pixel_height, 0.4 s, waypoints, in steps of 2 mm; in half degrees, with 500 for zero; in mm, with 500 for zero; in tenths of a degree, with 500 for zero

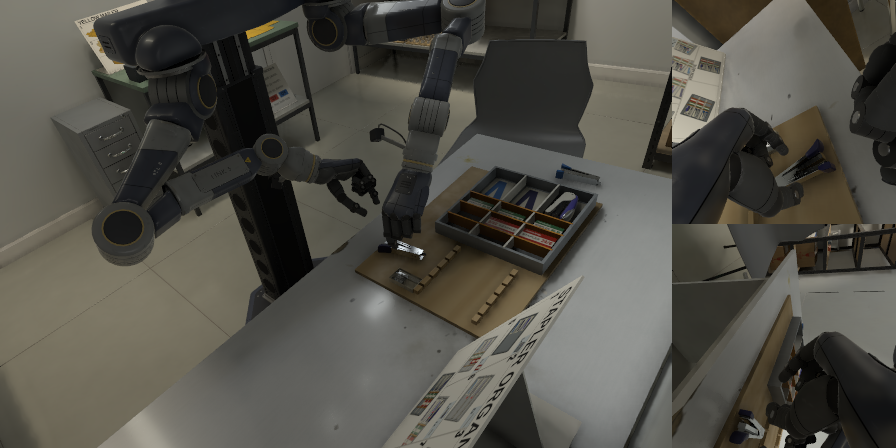R -21 566 783, 55 71 -45, 67 -5 74, 14, tips 15 26 124, 15 68 125, 6 43 74, -10 40 66, -21 39 60. L 37 593 701, 0 100 0, 56 0 83, 21, tips 15 -21 124, 15 -72 126, 6 -43 74, -10 -40 66, -21 -39 60. Base. Camera 1397, -10 61 79, 99 16 0

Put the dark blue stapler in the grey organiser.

R367204415500500500499t500500500i500499500m500500500r500500500l500500499 L400244389500500499500t500500500i500500500m499500500r500500500l500500500 B500500500
